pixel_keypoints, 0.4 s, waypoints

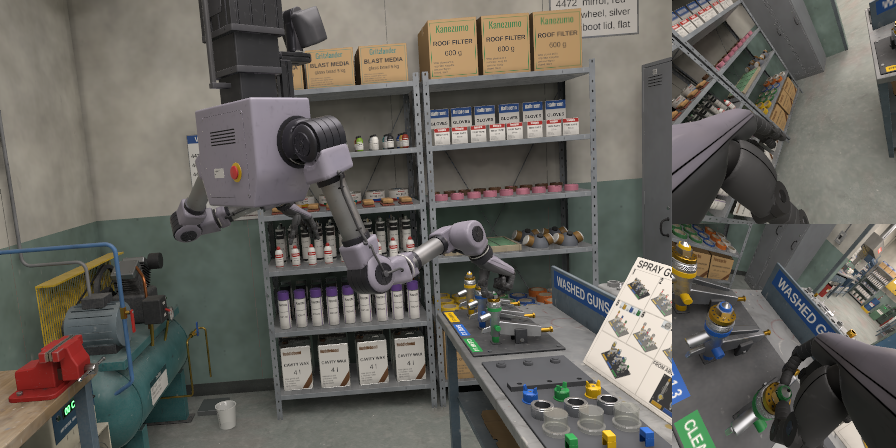R 451 211 1543, 5 99 12, 90 -10 42, 7, tips 15 30 108, 22 61 109, 5 44 63, -12 42 56, -27 39 52. L -117 55 1985, 8 99 13, -76 14 -63, 96, tips 15 12 123, 26 -105 124, 5 -106 125, -16 -106 122, -40 -102 103. Base. Camera 583, -8 -99 -13

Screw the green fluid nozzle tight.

R655547499652610506660610494t501509496i499491495m500501499r500500499l500501499 L464472500 B500500500
